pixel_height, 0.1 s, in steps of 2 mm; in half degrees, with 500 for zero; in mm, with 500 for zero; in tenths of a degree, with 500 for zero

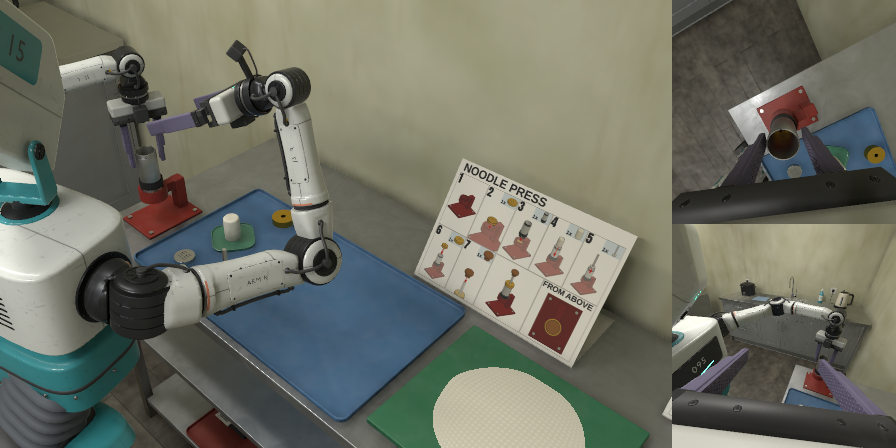R -296 598 1135, -83 40 38, 45 9 89, 128. L -479 890 1458, 0 100 0, 88 0 47, 64. Base. Camera 1880, 0 60 80, 100 0 0

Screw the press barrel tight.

R178114641 L146157495500466500500
